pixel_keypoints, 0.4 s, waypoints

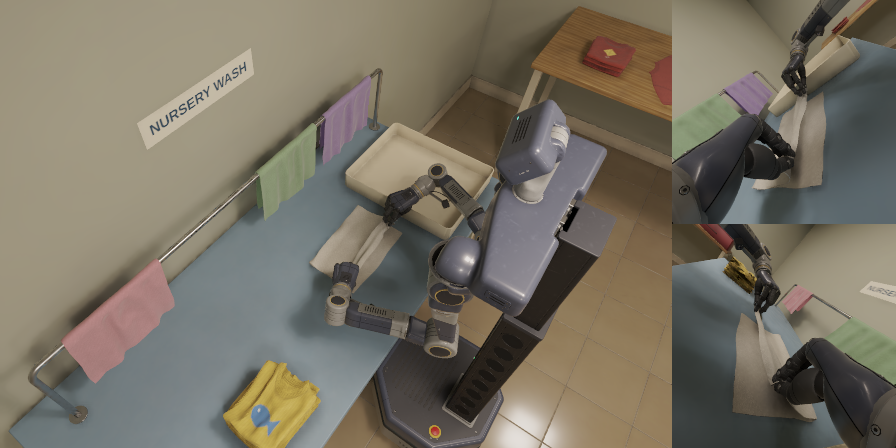R 191 -8 1736, -46 68 57, -71 10 -70, 0, tips 15 40 125, 23 47 125, 4 50 127, -10 43 56, -22 42 51. L 47 173 1589, 1 16 99, -26 95 -16, 0, tips 15 -40 125, 23 -49 125, 6 -52 127, -10 -43 55, -22 -42 51. Base. Camera 2218, 3 -61 -79

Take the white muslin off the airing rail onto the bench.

R572469512t502520492i498493497m501489493r500500500l501500500 L517584512515591511517583511t502479492i498508497m499512493r500500500l501501501 B500500500
